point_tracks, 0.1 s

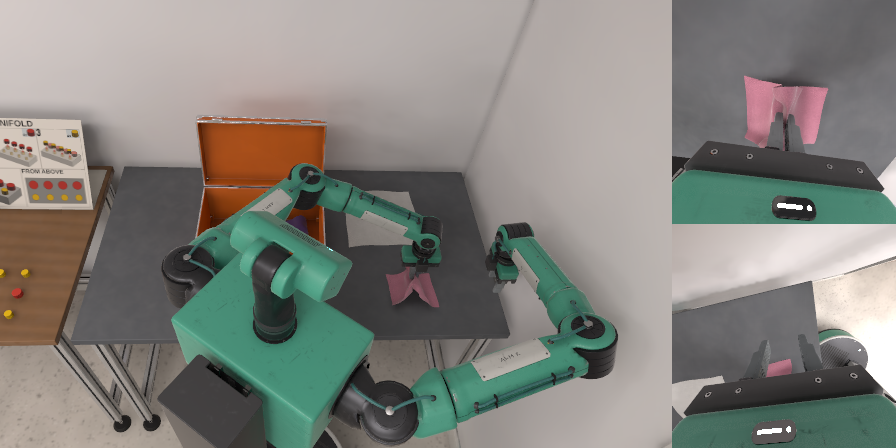R 457 165 1423, 1 63 78, 1 78 -63, 42. L 242 157 1541, -8 64 76, 100 3 8, 4. Base. Camera 1329, 8 -64 -77
0: (505.0, 256.1, 1.330)
1: (492.0, 271.3, 1.443)
2: (496.6, 289.6, 1.404)
10: (421.3, 250.5, 1.449)
11: (416.8, 273.7, 1.542)
12: (409.1, 273.5, 1.540)
base: (0.000, 0.000, 0.000)

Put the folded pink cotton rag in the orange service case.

0: (505.0, 256.1, 1.330)
1: (491.9, 271.3, 1.443)
2: (496.6, 289.6, 1.404)
10: (421.5, 249.4, 1.446)
11: (417.1, 272.7, 1.538)
12: (409.1, 272.6, 1.536)
base: (0.000, 0.000, -0.001)
